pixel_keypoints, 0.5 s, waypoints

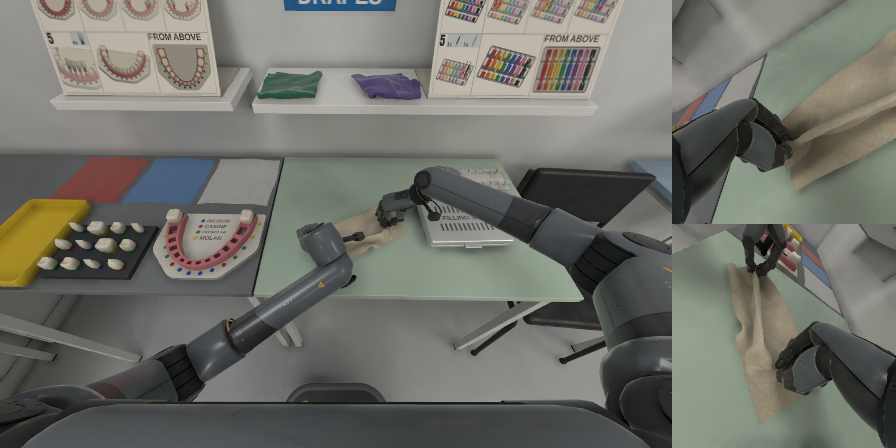R 167 -1 783, 0 61 79, -95 -23 19, 0, tips 17 43 121, 24 56 124, 6 55 123, -14 43 57. L -54 76 715, 2 61 79, 45 70 -55, 0, tips 17 -42 121, 24 -58 124, 6 -57 123, -14 -43 57. Base. Head 0 52. Camera 1420, 0 -61 -79

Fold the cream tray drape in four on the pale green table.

R554453515t501510496i499493498m500496498r500500500 L473493517t501490496i499507497m500505497r500501501 B500500500
